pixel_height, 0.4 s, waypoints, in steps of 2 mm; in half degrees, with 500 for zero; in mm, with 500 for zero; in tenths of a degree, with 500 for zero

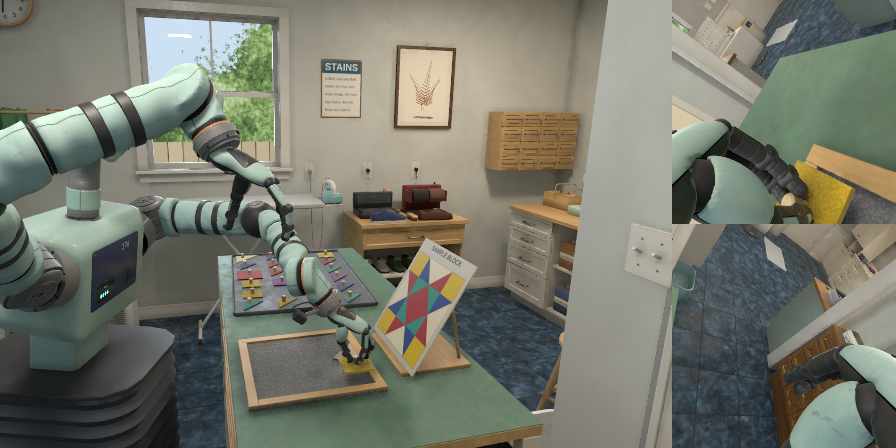R -108 160 653, 0 100 0, 91 0 -42, 81, tips 13 -10 103, 18 89 104, 3 90 105. L 47 498 902, 7 100 4, -99 6 13, 6, tips 13 -29 104, 20 -45 105, 5 -50 106. Base. Camera 1447, 0 23 97, 100 -1 0

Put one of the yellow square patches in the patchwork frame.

R256227643500500500500t500500500 L354368462501500499499t500499500i500500500m500501500 B500500500
